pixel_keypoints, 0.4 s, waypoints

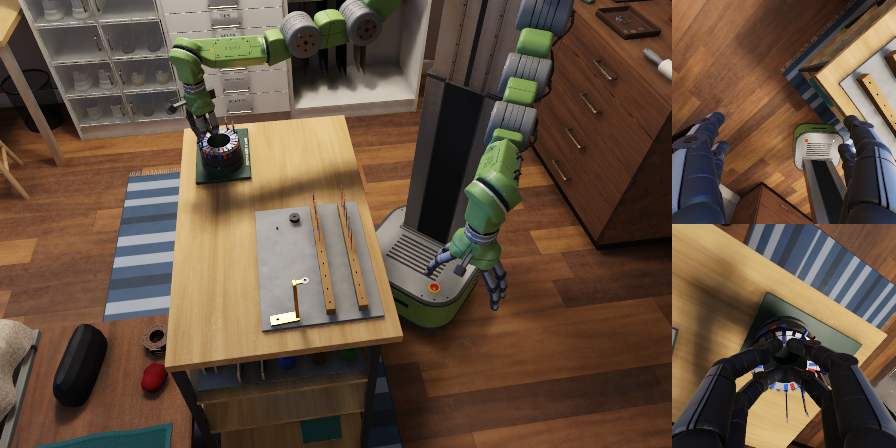R -386 -269 1521, 0 66 75, -63 -58 52, 3, tips 18 -8 146, 18 11 145, -18 8 146, -18 -9 146. L 268 120 1071, 0 68 74, -82 -43 39, 126, tips 18 74 147, 18 -74 147, -18 -74 147, -18 74 147. Base. Camera 1908, 0 -68 -74

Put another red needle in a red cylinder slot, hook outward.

R364299473375356472369347477t500493501i500505502m500506500r500495500 L639529500596560500660610500 B500500500
